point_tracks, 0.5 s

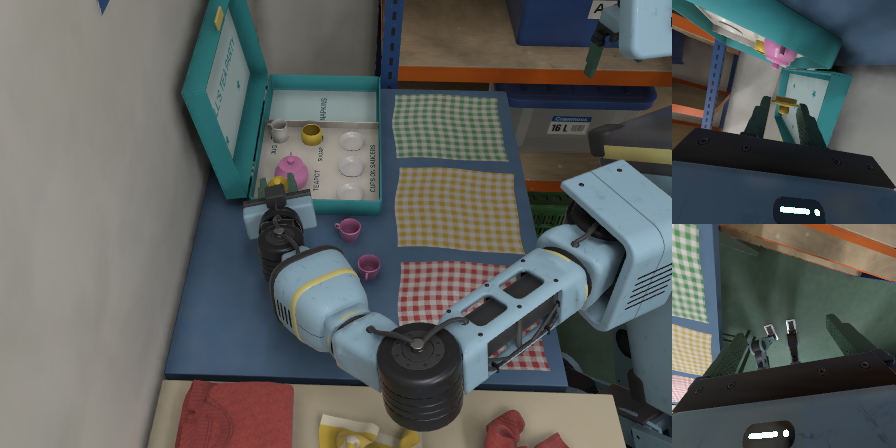R 547 -317 1326, 0 66 75, 90 -32 28, 110. L -101 -70 1173, -11 -56 82, -98 19 0, 37. Base. Camera 948, 0 -66 -75
0: (633.8, 6.3, 1.237)
1: (587.1, 69.9, 1.308)
2: (639.2, 53.2, 1.345)
10: (279.5, 221.3, 1.075)
11: (260.5, 185.7, 1.173)
12: (292.7, 179.5, 1.173)
base: (0.000, 0.000, 0.000)

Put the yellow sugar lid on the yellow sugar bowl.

0: (633.8, 6.3, 1.236)
1: (587.1, 69.9, 1.308)
2: (639.2, 53.2, 1.345)
10: (291.9, 218.1, 1.074)
11: (273.9, 181.0, 1.172)
12: (304.7, 175.1, 1.170)
